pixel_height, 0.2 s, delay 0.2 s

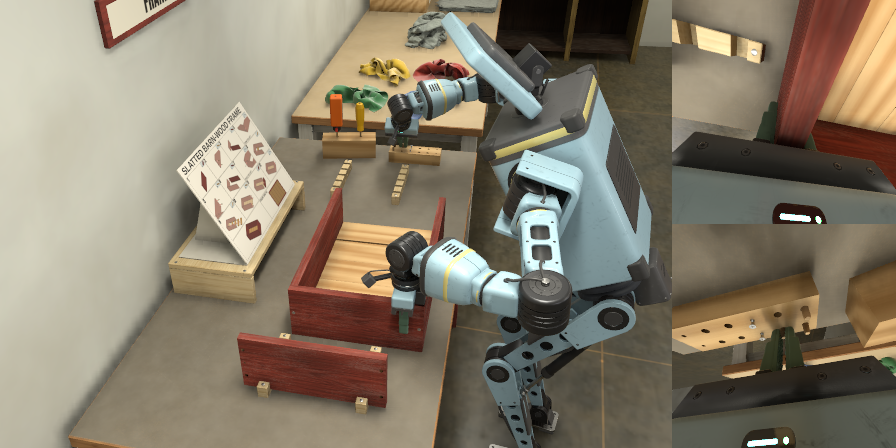R 202 1061 2130, 11 86 49, -98 0 22, 6. L 123 1045 1164, 0 100 0, 23 0 97, 19. Base. Camera 1117, -2 55 84, 100 3 0

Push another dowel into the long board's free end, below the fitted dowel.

R402140064500500500494 L404323072500500500481 B500500500
